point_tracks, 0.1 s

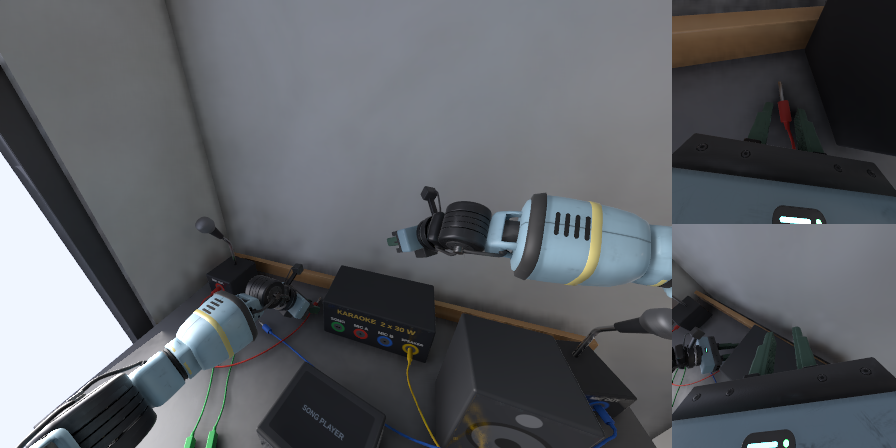R 157 42 575, -29 17 94, 93 -20 32, 24. L -77 260 710, 47 45 76, 70 34 -63, 31. Base. Camera 1363, 0 -88 -48
0: (427.9, 233.4, 0.462)
1: (388.8, 241.1, 0.568)
2: (403.4, 237.3, 0.582)
10: (286.9, 297.5, 0.618)
11: (316.1, 309.7, 0.694)
12: (305.8, 300.5, 0.726)
base: (0.000, 0.000, 0.000)

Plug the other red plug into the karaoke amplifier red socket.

0: (427.9, 233.4, 0.462)
1: (388.8, 241.2, 0.568)
2: (403.3, 237.3, 0.582)
10: (287.4, 298.9, 0.620)
11: (316.5, 310.7, 0.696)
12: (306.2, 301.4, 0.728)
